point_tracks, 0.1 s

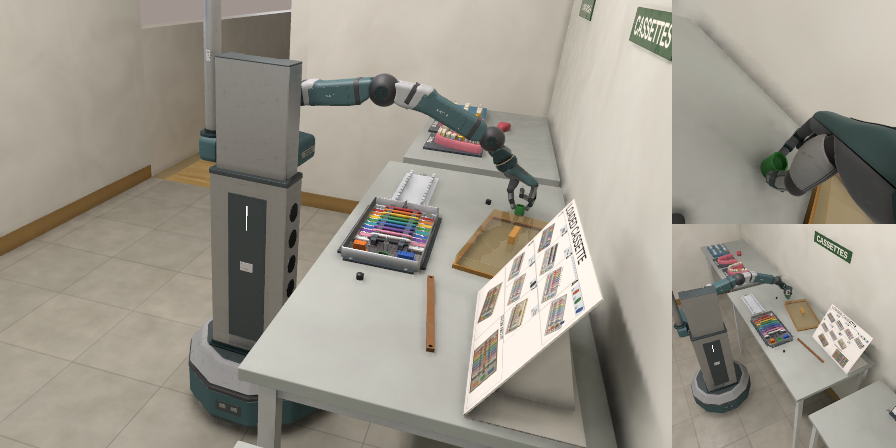R 576 -56 1761, -2 92 39, 97 12 -22, 13, tips 15 27 124, 15 66 125, 7 44 64. Base. Camera 656, 7 -91 -41
0: (525.7, 168.2, 1.714)
1: (514.1, 204.4, 1.765)
2: (525.2, 205.6, 1.757)
3: (0.015, 0.027, 0.124)
4: (0.015, 0.066, 0.125)
5: (0.007, 0.044, 0.064)
base: (0.000, 0.000, 0.000)

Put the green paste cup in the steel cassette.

0: (525.1, 161.5, 1.702)
1: (515.9, 198.3, 1.752)
2: (522.6, 199.0, 1.747)
3: (0.015, 0.036, 0.122)
4: (0.017, 0.056, 0.123)
5: (0.007, 0.045, 0.062)
